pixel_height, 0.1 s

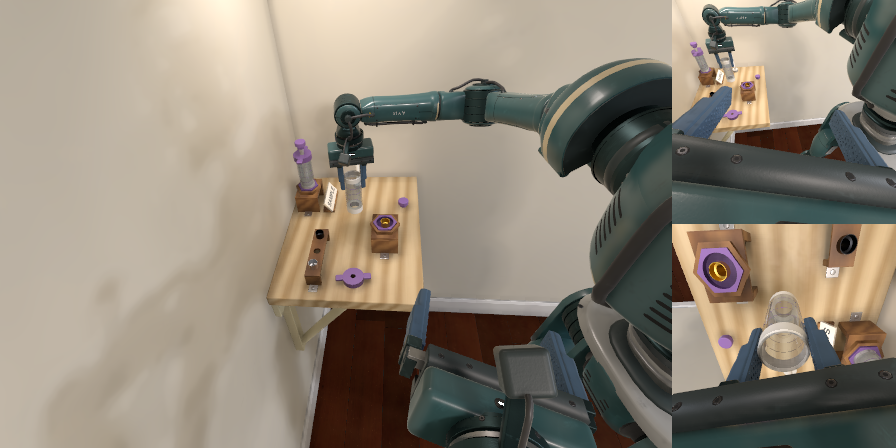R -15 585 779, -1 100 1, -100 -1 -7, 44. L 109 315 182, 26 30 92, 92 19 -33, 110. Base. Camera 751, -7 68 73, 99 10 0

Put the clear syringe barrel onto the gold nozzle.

R359177194500459500490 L485324436 B500500500
